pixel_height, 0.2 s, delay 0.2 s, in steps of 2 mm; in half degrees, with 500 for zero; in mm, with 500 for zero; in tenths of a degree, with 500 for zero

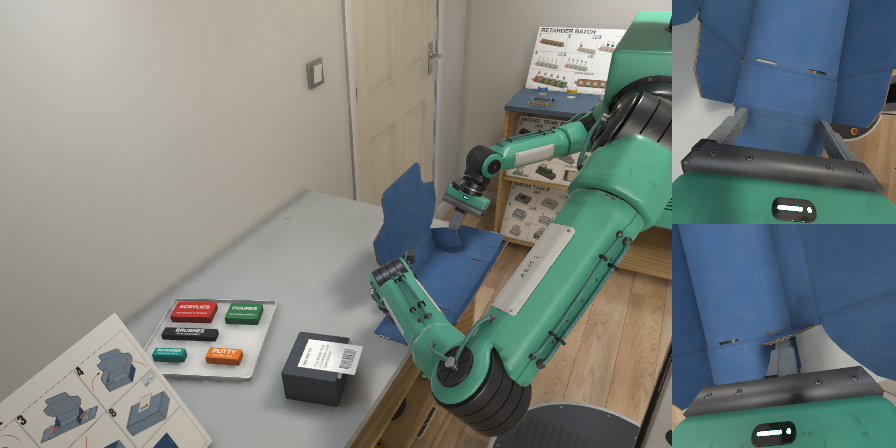R 258 771 1200, -41 90 -18, -79 -24 56, 0. L 116 812 898, 24 89 40, 85 1 -52, 104. Base. Camera 1649, -4 52 86, 100 7 0

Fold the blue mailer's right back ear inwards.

R439245431509502499500 L413326412499499502500 B500500500
